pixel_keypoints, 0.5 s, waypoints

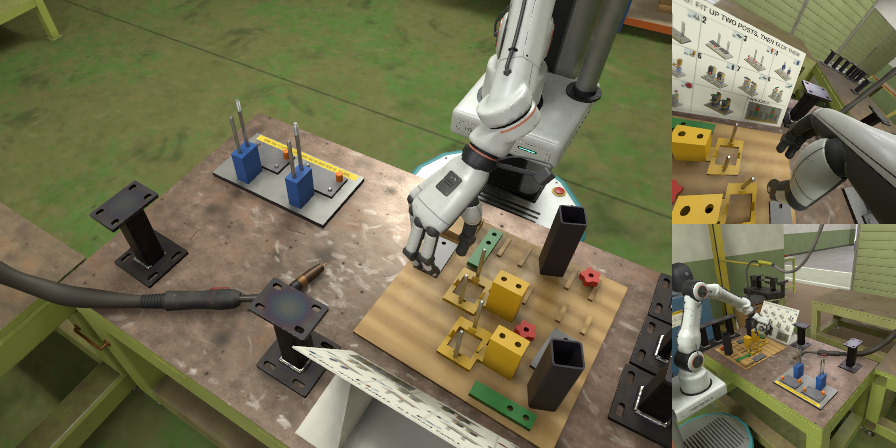R 211 61 1017, 13 70 71, -88 41 -25, 50, tips 21 31 177, 34 102 178, 9 102 178, -14 57 93, -30 55 85. Base. Camera 981, -5 -65 -76

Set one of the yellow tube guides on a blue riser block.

R685602404679637429662680409t500500500r500500500l500500500 B500500500
